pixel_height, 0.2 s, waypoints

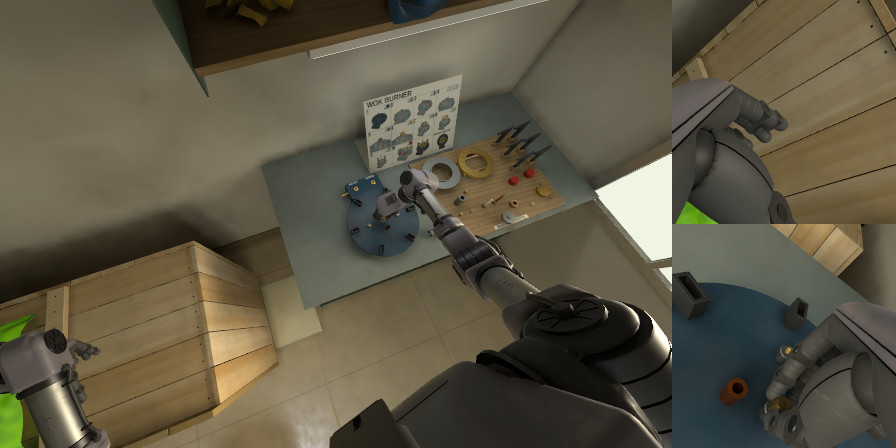R 189 882 366, 1 100 -1, -96 1 -27, 5, tips 14 35 124, 21 56 125, 5 55 124, -12 41 57, -27 39 53. L -577 651 -118, 10 82 -57, 56 -52 -65, 96, tips 15 12 123, 26 -105 124, 5 -106 125, -16 -106 122, -40 -102 103. Base. Camera 943, 0 93 36, 100 0 0

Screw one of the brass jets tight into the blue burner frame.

R383217061501555501495t503512496i499494498m500495498r500500500l500501498 L085373292500500500500 B500500500
